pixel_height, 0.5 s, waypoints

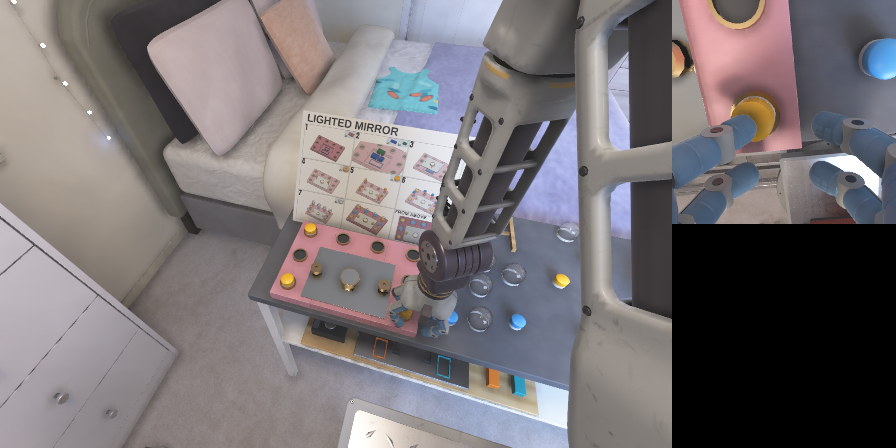R 164 609 259, -1 100 3, 93 3 -36, 34, tips 18 -25 145, 18 26 146, -18 25 146, -18 -25 146. Base. Camera 672, 0 76 64, 100 0 0

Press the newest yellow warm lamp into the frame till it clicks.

R423312079496500498518t501490503i500507500m500508500r500493500 B500500500
